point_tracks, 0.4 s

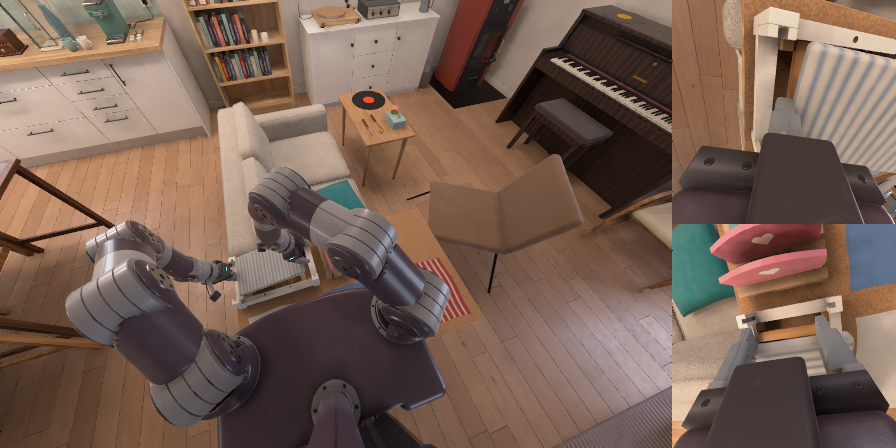R -123 101 855, 31 30 90, 29 88 -39, 72. L -394 207 899, 27 31 91, 92 -37 -15, 0. Base. Camera 966, 0 -52 -85
0: (285.6, 243.0, 0.747)
1: (299.1, 238.9, 0.873)
2: (304.8, 261.8, 0.837)
10: (210.8, 272.3, 0.790)
11: (236.5, 275.0, 0.898)
12: (232.1, 276.8, 0.901)
base: (0.000, 0.000, 0.000)

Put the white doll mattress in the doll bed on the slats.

0: (286.2, 242.7, 0.754)
1: (298.1, 239.6, 0.881)
2: (303.9, 262.1, 0.844)
10: (212.3, 271.6, 0.790)
11: (237.6, 274.9, 0.897)
12: (233.2, 276.7, 0.900)
